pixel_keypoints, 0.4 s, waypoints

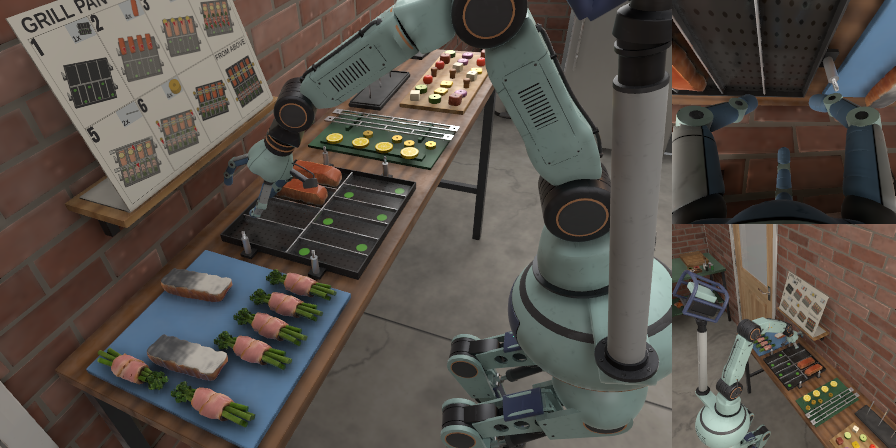R -171 -58 1052, -41 61 68, -73 22 -64, 81, tips 0 -42 144, 35 20 147, -55 32 146. Base. Camera 692, -10 -78 -62

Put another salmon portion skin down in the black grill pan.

R407469378413515396363536388t500500500i501500500m500500500 B500500500
